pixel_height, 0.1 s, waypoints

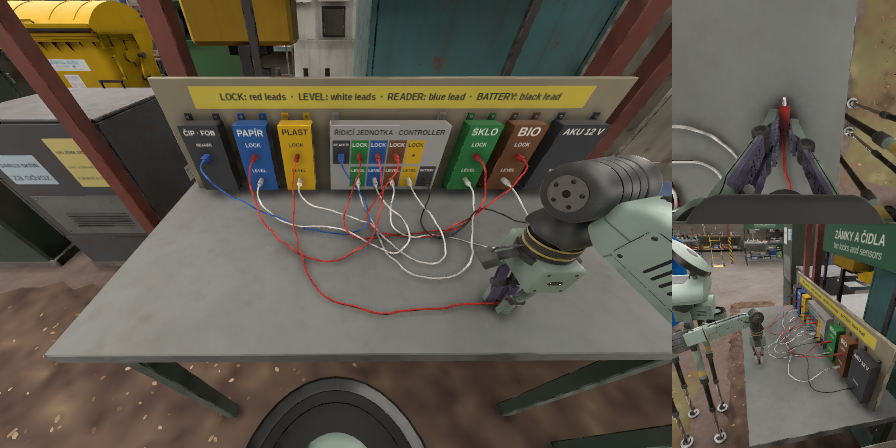R 309 385 215, 7 100 0, -5 0 -100, 12. Base. Head 0 42. Camera 408, 0 67 74, 100 0 0

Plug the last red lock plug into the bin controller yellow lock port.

R505284065500488500488 B500500500 E503499
